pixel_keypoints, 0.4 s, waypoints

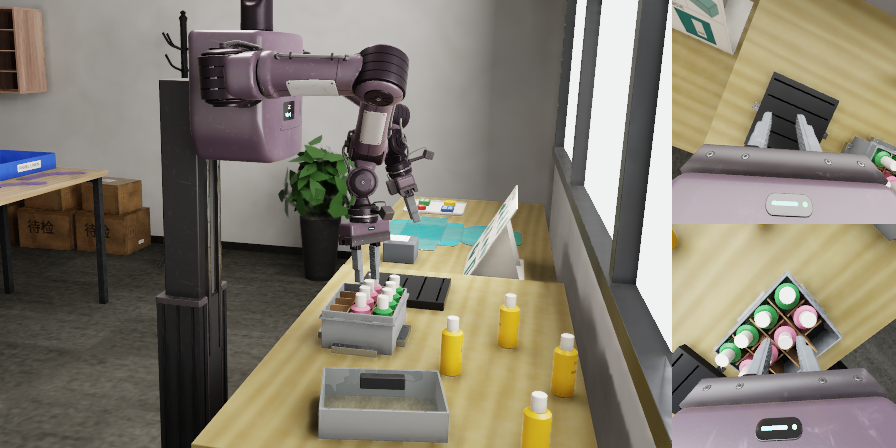R 69 114 1616, 6 99 12, -79 12 -60, 35. L 211 -22 1958, 32 92 23, 9 22 -97, 35. Base. Camera 624, 2 -97 -23

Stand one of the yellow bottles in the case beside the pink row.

R555486456565565463539569467 L564424499579490499575483499 B500500500
